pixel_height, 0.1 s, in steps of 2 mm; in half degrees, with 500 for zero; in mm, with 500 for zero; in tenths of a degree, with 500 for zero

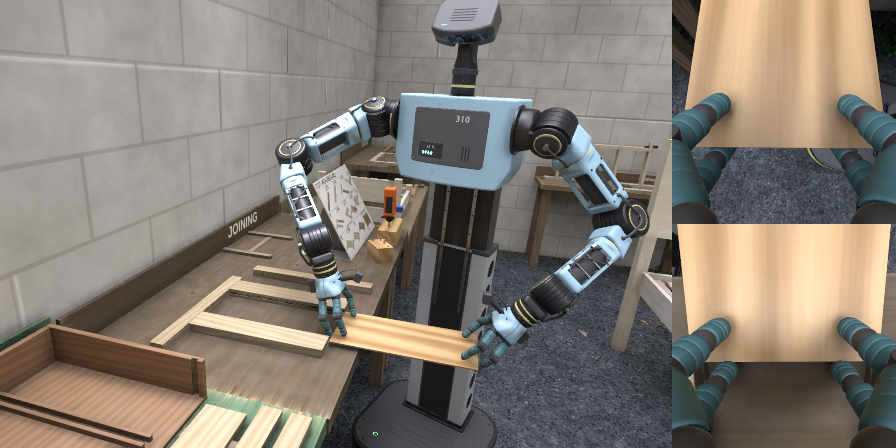R 39 572 974, 32 94 -9, -28 1 -96, 76, tips 19 -46 131, 19 46 131, -19 46 131, -19 -46 131. L 343 578 885, -62 76 18, 28 0 96, 76, tips 18 46 131, 19 -46 131, -19 -46 131, -19 46 131. Base. Camera 1376, 1 31 95, 100 -4 0

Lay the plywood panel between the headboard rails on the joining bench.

R340321403500500500499t500500500i500500501m500500500r500500499 L470348399500500500499t500499500i500501500m500500500r500501500 B500500500
